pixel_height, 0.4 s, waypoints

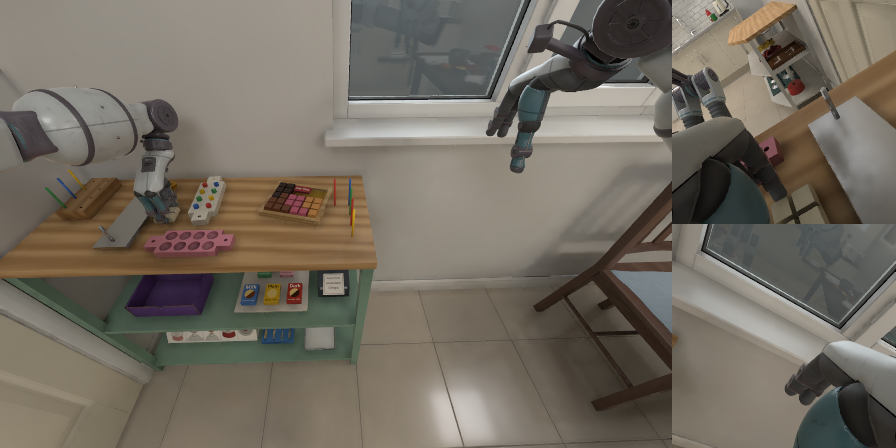R 335 238 465, 0 100 0, 17 0 99, 119, tips 21 -14 152, 30 130 154, 6 130 155. L -487 490 550, 0 100 0, -9 0 100, 27, tips 21 -24 153, 22 -88 154, 9 -54 87. Base. Camera 518, 0 70 71, 100 0 0

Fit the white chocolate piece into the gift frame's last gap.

R506143280 L174193082500490500485t501487498i502512498m500500495 B500500500
